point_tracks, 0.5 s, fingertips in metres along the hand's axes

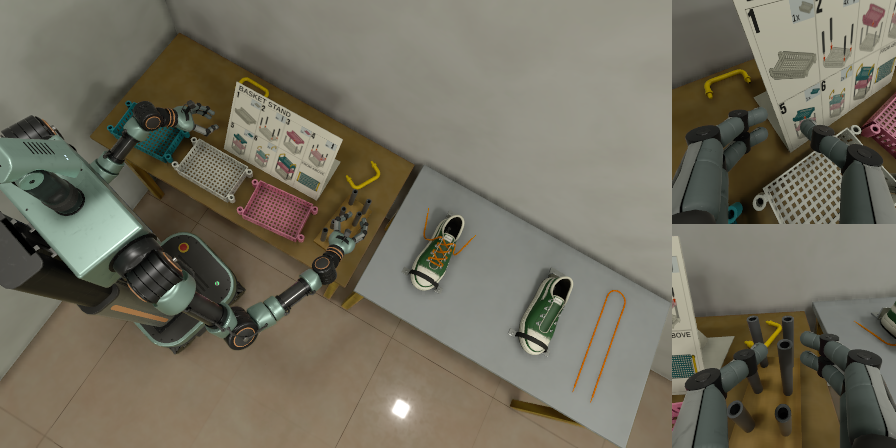R 68 -16 1518, 45 -69 57, 86 51 -6, 34, tips 0 -26 146, 12 25 147, -12 25 147. L -438 -363 1544, 63 -12 77, 43 88 -21, 34, tips 0 26 145, 12 -25 146, -12 -25 147. Base. Camera 1607, 9 -28 -96
0: (339.5, 243.3, 1.450)
1: (348.0, 214.5, 1.519)
2: (361.4, 222.3, 1.516)
3 thumb: (0.000, -0.026, 0.146)
4 index: (0.012, 0.025, 0.147)
5 middle: (-0.012, 0.025, 0.147)
10: (180.1, 117.6, 1.452)
11: (213.5, 126.1, 1.538)
12: (208.0, 113.5, 1.550)
13 thumb: (0.000, 0.026, 0.145)
14 index: (0.012, -0.025, 0.146)
15 middle: (-0.012, -0.025, 0.147)
base: (0.000, 0.000, 0.000)

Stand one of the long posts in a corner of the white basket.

0: (340.1, 242.1, 1.462)
1: (348.6, 213.5, 1.531)
2: (361.9, 221.3, 1.528)
4 index: (0.012, 0.024, 0.147)
5 middle: (-0.012, 0.024, 0.147)
10: (180.1, 117.6, 1.452)
11: (213.5, 126.1, 1.538)
12: (208.0, 113.6, 1.550)
